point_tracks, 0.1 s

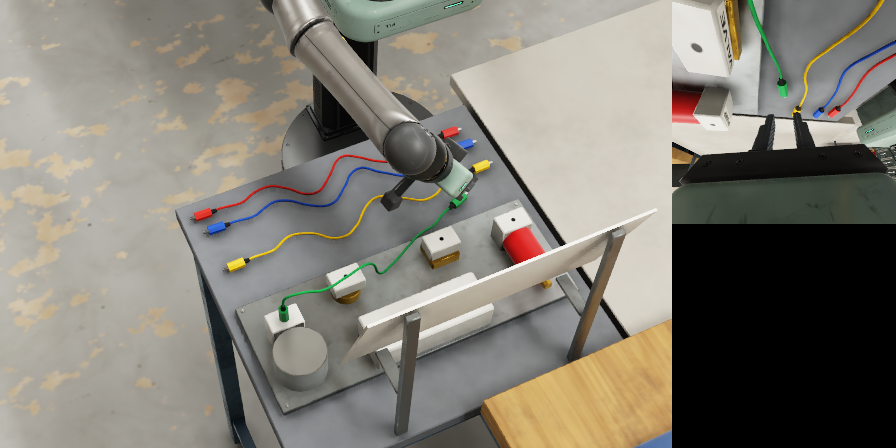R 205 -75 1851, 43 16 89, -66 -61 43, 26. Camera 1566, 0 -56 -83
0: (433.5, 162.4, 1.744)
1: (468.9, 185.7, 1.841)
2: (449.3, 169.3, 1.861)

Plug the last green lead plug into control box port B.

0: (432.1, 168.4, 1.755)
1: (468.1, 189.9, 1.852)
2: (448.9, 173.1, 1.871)
